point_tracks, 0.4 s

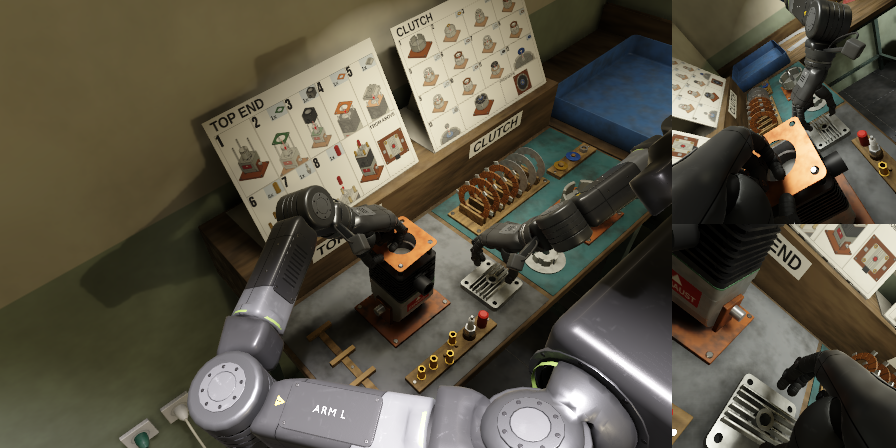R 330 92 1075, 10 68 72, -65 -50 57, 57, tips 15 10 124, 23 82 125, 7 83 125, -10 40 67, -22 39 59. L 94 59 949, 27 69 67, -76 59 -29, 7, tips 17 -31 107, 18 -61 108, 6 -45 65, -10 -42 58, -22 -41 52. Base. Camera 1787, -10 -69 -72
0: (500.6, 228.3, 0.988)
1: (508.7, 277.7, 1.053)
2: (478.2, 257.2, 1.097)
3: (0.015, 0.010, 0.124)
4: (0.023, 0.082, 0.125)
5: (0.007, 0.083, 0.125)
6: (-0.010, 0.040, 0.067)
7: (-0.022, 0.039, 0.059)
10: (371.1, 209.1, 0.868)
11: (380.5, 259.6, 0.945)
12: (391.2, 250.7, 0.953)
13: (0.017, -0.031, 0.107)
14: (0.018, -0.061, 0.108)
15: (0.006, -0.045, 0.065)
16: (-0.010, -0.042, 0.058)
17: (-0.022, -0.041, 0.052)
base: (0.000, 0.000, 0.000)

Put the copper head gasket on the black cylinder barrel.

3: (0.015, 0.011, 0.124)
7: (-0.021, 0.039, 0.059)
10: (370.9, 210.0, 0.869)
11: (381.1, 259.6, 0.946)
12: (390.2, 252.1, 0.953)
13: (0.017, -0.032, 0.105)
14: (0.019, -0.056, 0.105)
15: (0.006, -0.044, 0.065)
16: (-0.011, -0.041, 0.058)
17: (-0.021, -0.040, 0.053)
